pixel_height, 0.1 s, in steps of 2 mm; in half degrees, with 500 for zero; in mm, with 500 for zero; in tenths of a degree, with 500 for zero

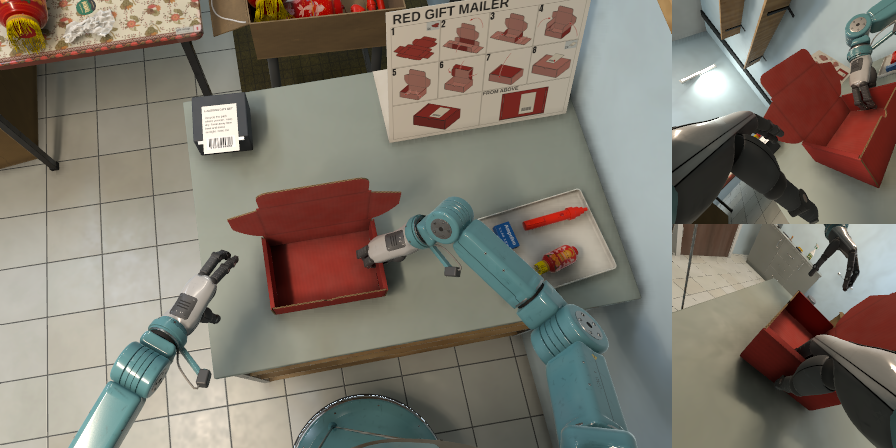R 101 1129 279, 0 100 0, -99 0 -11, 4, tips 15 51 123, 21 69 125, 4 71 124. L -209 1015 196, 26 91 33, -26 40 -88, 96, tips 15 12 123, 22 -106 124, 4 -106 125. Base. Camera 1952, 0 95 30, 100 0 0

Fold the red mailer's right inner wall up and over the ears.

R383260411500500500496t501505498i500496499m500497499 L222288469t500500500i500499500m501501500 B500500500
